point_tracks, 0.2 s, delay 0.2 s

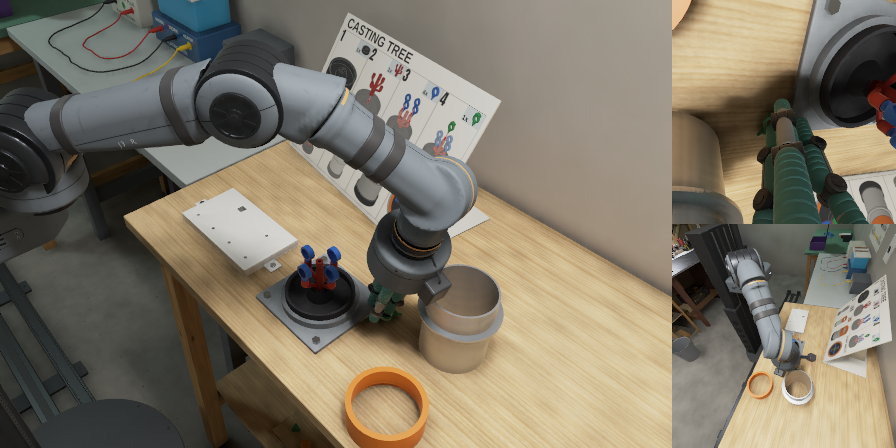R 68 127 906, -16 55 82, -99 -5 -16, 17. Base. Camera 1575, 1 -75 -66
0: (398.1, 267.9, 0.807)
1: (390.6, 306.0, 0.909)
2: (367.2, 305.4, 0.903)
base: (0.000, 0.000, 0.000)

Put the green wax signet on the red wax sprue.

0: (394.6, 273.0, 0.819)
1: (387.9, 310.1, 0.921)
2: (364.7, 309.5, 0.915)
